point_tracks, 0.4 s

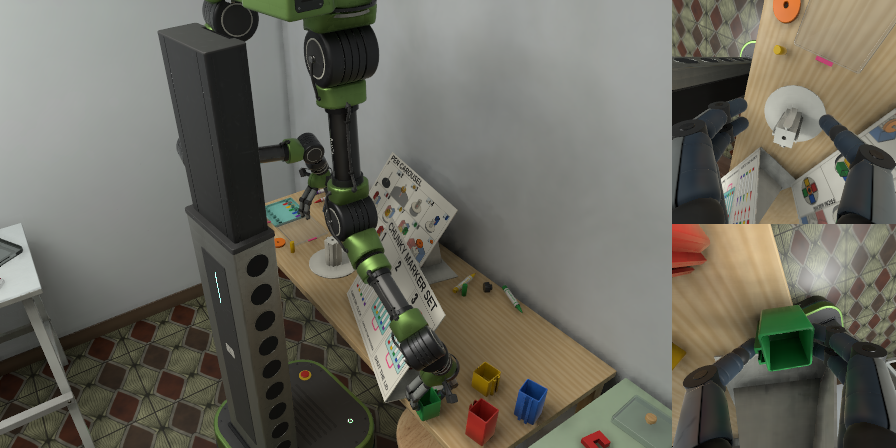R 226 426 1363, -12 76 64, -94 13 -33, 51, tips 0 -35 145, 12 33 147, -12 34 147. L -67 -42 1851, -15 92 38, 65 -20 74, 79, tips 0 49 145, 12 -48 147, -12 -47 147. Base. Camera 1169, -3 -83 -56
0: (439.1, 368.5, 1.286)
1: (440.2, 394.1, 1.374)
2: (414.5, 401.0, 1.351)
3: (0.000, -0.035, 0.145)
4: (0.012, 0.033, 0.147)
5: (-0.012, 0.034, 0.147)
10: (319.6, 175.9, 1.805)
11: (324.5, 207.5, 1.887)
12: (304.4, 213.0, 1.814)
13: (0.000, 0.049, 0.145)
14: (0.012, -0.048, 0.147)
15: (-0.012, -0.047, 0.147)
base: (0.000, 0.000, 0.000)

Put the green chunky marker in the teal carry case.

0: (440.5, 367.7, 1.283)
1: (438.6, 394.0, 1.370)
2: (418.5, 399.7, 1.351)
3: (0.000, -0.025, 0.144)
4: (0.012, 0.025, 0.145)
5: (-0.012, 0.025, 0.145)
10: (319.6, 175.9, 1.806)
11: (324.6, 207.5, 1.888)
12: (304.3, 213.0, 1.814)
13: (0.000, 0.050, 0.145)
15: (-0.012, -0.048, 0.147)
